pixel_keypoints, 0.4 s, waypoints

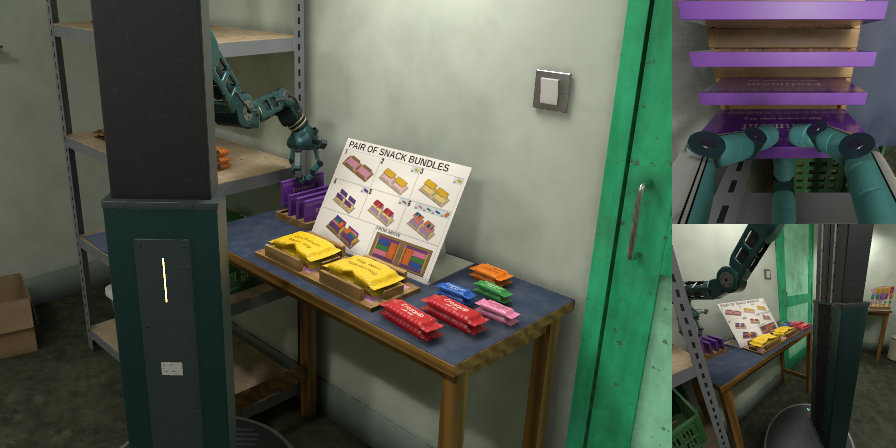R -98 -141 2170, -1 94 34, -98 6 -20, 14, tips 0 -14 151, 12 7 151, -16 9 152. Base. Camera 730, 1 -94 -34

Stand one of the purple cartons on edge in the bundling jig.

R463357489452417474446413474t500503498i496497498m508495496 B500500500
